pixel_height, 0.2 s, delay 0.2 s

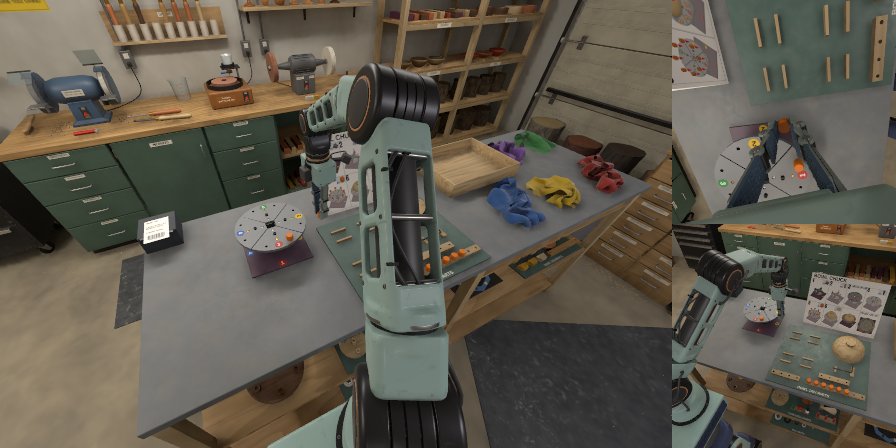R -47 543 646, 1 100 0, 54 0 -84, 21. Base. Camera 716, 0 68 73, 100 0 0

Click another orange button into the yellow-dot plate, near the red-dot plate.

R298206181501498500489 B500500500
